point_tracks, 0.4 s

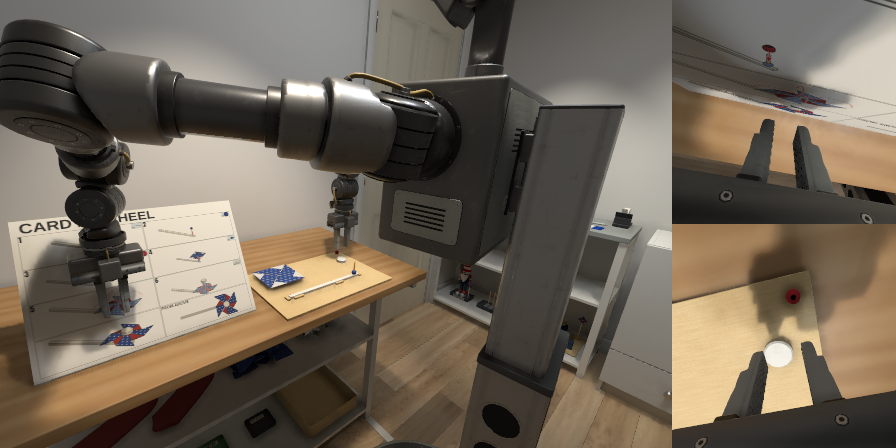R 20 75 1128, -5 96 28, 76 -14 63, 34. L -432 165 608, -5 96 29, 76 -15 63, 20. Base. Camera 458, 5 -96 -29
0: (342.4, 211.8, 1.095)
1: (334.8, 245.0, 1.111)
2: (345.9, 242.3, 1.145)
10: (104.9, 250.0, 0.574)
11: (127.2, 303.6, 0.621)
12: (102.5, 310.2, 0.595)
base: (0.000, 0.000, 0.000)

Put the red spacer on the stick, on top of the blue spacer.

0: (338.3, 211.0, 1.143)
1: (331.0, 242.8, 1.160)
2: (341.8, 240.2, 1.194)
10: (104.8, 250.3, 0.574)
11: (127.2, 303.9, 0.621)
12: (102.4, 310.5, 0.595)
